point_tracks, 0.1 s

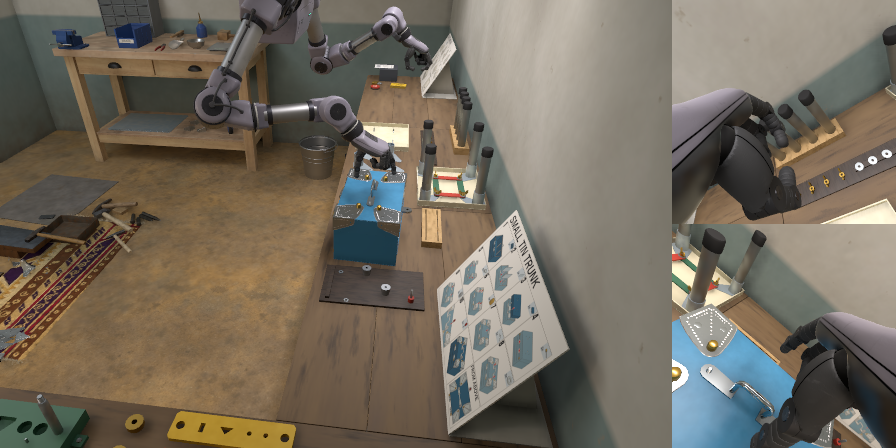R 114 -147 1328, 6 84 54, 100 -4 -6, 64, tips 15 -7 124, 25 100 125, 5 44 75, -11 40 66, -27 38 59. L 328 -613 1848, 5 83 55, -100 2 6, 11, tips 16 -28 108, 22 -65 110, 5 -43 74, -11 -40 66, -27 -38 59. Base. Camera 1623, 0 -84 -55
0: (373.9, 132.6, 1.263)
1: (360.1, 172.6, 1.330)
2: (389.4, 171.3, 1.325)
3: (0.015, -0.007, 0.124)
4: (0.025, 0.100, 0.125)
5: (0.005, 0.044, 0.075)
6: (-0.011, 0.040, 0.066)
7: (-0.027, 0.038, 0.059)
10: (418.3, 38.6, 1.782)
11: (412.9, 70.3, 1.849)
12: (420.7, 70.0, 1.847)
13: (0.016, -0.028, 0.108)
14: (0.022, -0.065, 0.110)
15: (0.005, -0.043, 0.074)
16: (-0.011, -0.040, 0.066)
17: (-0.027, -0.038, 0.059)
base: (0.000, 0.000, 0.000)

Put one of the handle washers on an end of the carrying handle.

0: (381.4, 135.0, 1.229)
1: (369.5, 176.2, 1.293)
2: (393.4, 173.7, 1.297)
3: (0.015, 0.005, 0.122)
4: (0.024, 0.089, 0.124)
5: (0.005, 0.044, 0.074)
6: (-0.012, 0.041, 0.065)
10: (418.5, 38.8, 1.781)
11: (413.0, 70.5, 1.847)
12: (420.9, 70.2, 1.845)
14: (0.022, -0.066, 0.110)
15: (0.005, -0.044, 0.074)
